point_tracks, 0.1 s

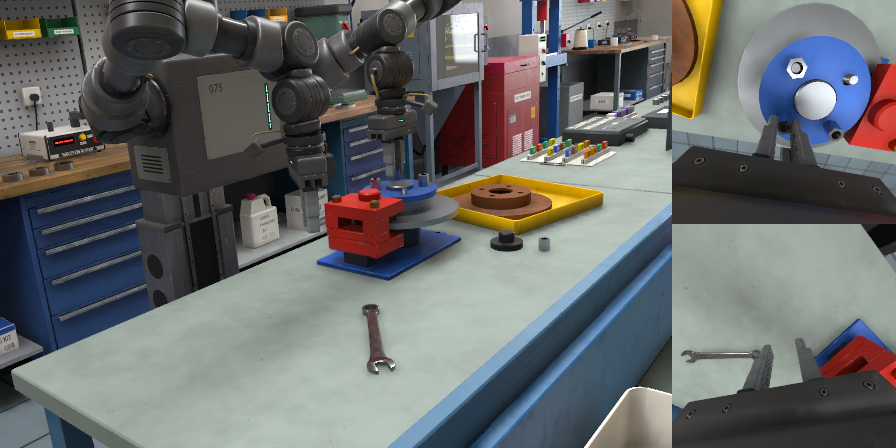R -42 -3 1134, 7 96 29, -22 -27 94, 32. L 125 -115 1418, 7 96 29, -67 26 -70, 18. Base. Camera 459, -7 -96 -29
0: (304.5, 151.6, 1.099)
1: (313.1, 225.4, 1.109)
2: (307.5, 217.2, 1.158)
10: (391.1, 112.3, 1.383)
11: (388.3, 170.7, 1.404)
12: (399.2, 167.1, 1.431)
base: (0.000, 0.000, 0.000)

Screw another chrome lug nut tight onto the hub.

0: (304.6, 151.7, 1.099)
1: (313.2, 225.4, 1.109)
2: (307.6, 217.3, 1.158)
10: (391.3, 112.4, 1.382)
11: (387.5, 170.1, 1.412)
12: (400.5, 168.1, 1.421)
